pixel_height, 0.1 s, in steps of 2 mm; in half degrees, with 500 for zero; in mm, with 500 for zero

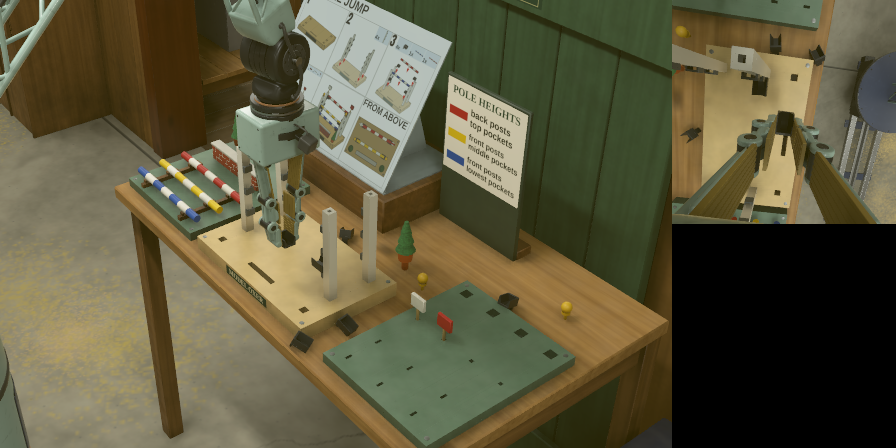R -101 999 1453, 0 100 -2, -80 -1 -60, 23. Camera 1938, 0 56 83, 100 1 0

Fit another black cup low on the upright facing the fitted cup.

R274215466502500501477
